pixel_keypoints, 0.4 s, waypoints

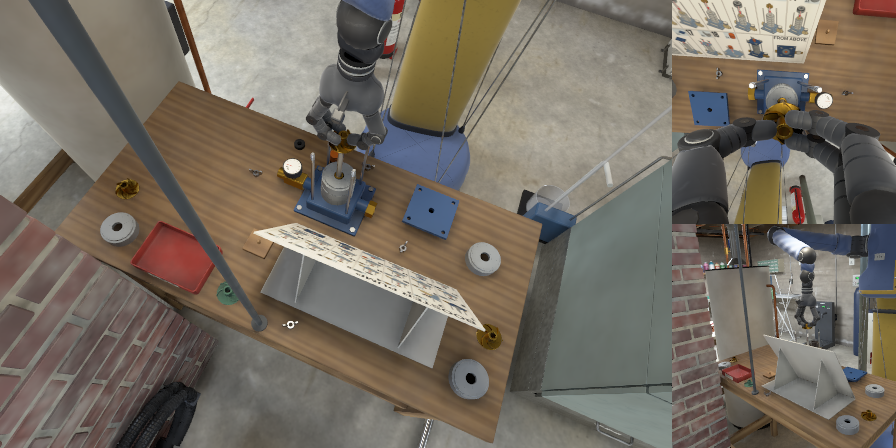R 14 -170 780, -9 44 90, -91 -39 10, 8, tips 0 -20 158, 15 10 160, -15 12 160. Base. Camera 900, 6 -41 -91

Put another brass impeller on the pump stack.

R513312513511380511501374510t500505498i500496498m500494497 B500500500
